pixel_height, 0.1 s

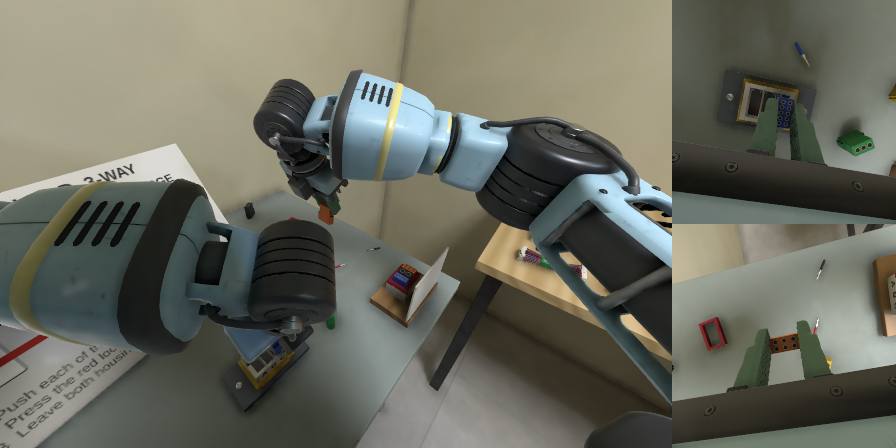R -16 261 431, 24 89 39, 76 8 -65, 27. L -99 344 202, -31 91 28, 68 0 73, 14. Base. Camera 420, 0 59 81, 100 0 0

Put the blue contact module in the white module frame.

R327203159500500500495 L270333070500500500496 B500500500
